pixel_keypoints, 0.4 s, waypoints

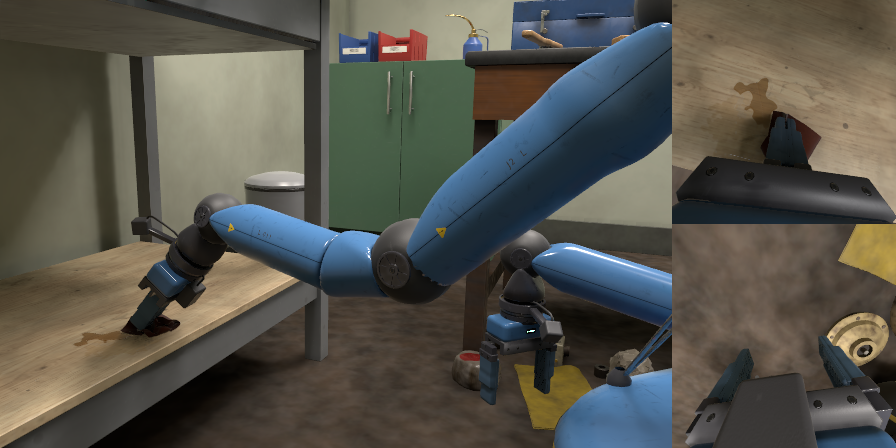R 289 265 918, -1 98 19, 93 -6 35, 94. L -306 151 908, -62 71 34, 30 -18 94, 2. Camera 590, 1 -98 -19

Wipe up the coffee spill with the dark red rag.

R682638500 L330567487294642483287647488
